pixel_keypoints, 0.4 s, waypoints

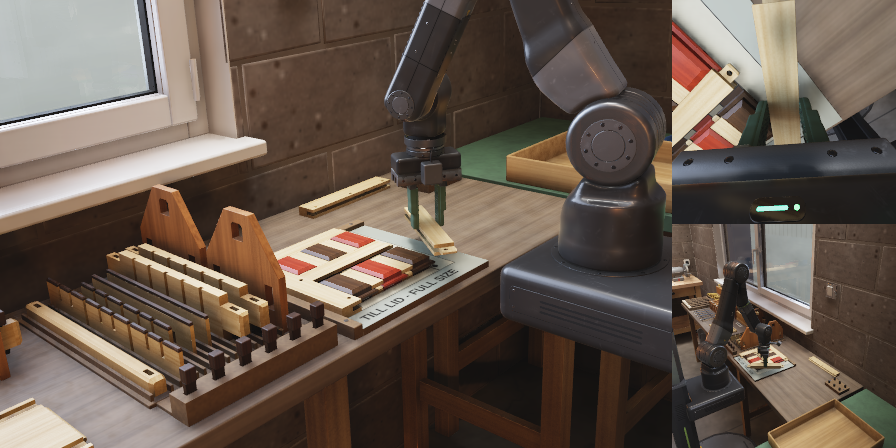R 158 -7 1384, 6 93 35, 98 -12 14, 33. Base. Camera 1359, -6 -94 -35

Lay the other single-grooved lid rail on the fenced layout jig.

R579416442568519452593522435
